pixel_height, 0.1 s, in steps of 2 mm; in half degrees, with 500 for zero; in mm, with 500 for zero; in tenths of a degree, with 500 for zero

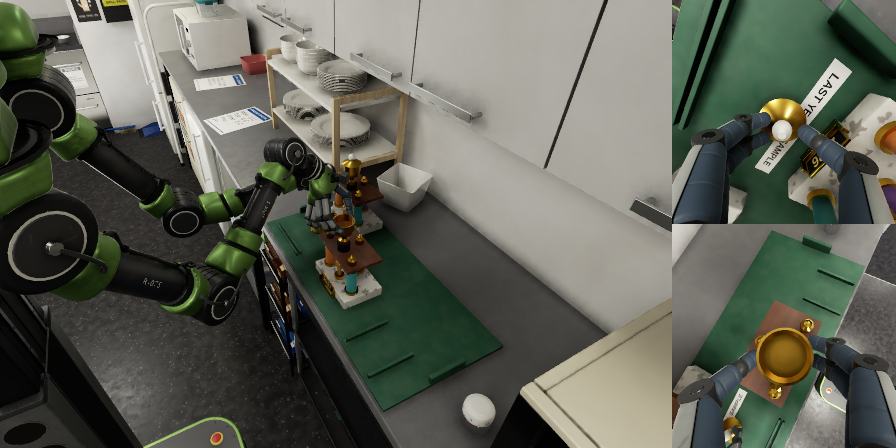R 15 627 804, 42 87 -26, -52 -1 -86, 51, tips 0 -34 145, 12 34 147, -12 34 147. L -56 811 1042, 0 100 0, 57 0 82, 30, tips 0 24 145, 12 -23 146, -12 -22 146. Base. Camera 1856, 0 62 78, 100 1 0

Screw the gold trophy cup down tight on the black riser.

R342219616500506499486t500508499i500493499m500492499 L319220523500500500501t500500500i500500500m500500500 B500500500
